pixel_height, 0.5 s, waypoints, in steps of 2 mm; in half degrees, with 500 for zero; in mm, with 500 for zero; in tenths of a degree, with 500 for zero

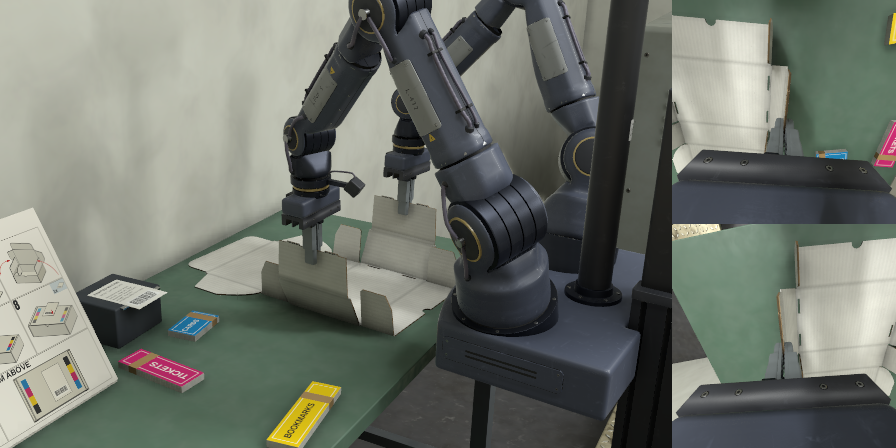R 148 572 1658, -3 100 -3, -57 -4 -82, 2. L -35 572 1395, 3 100 3, -57 4 -82, 2. Base. Camera 1483, 0 34 94, 100 -1 0

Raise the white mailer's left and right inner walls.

R408209450490500507498 L305264450511500493498 B500500500
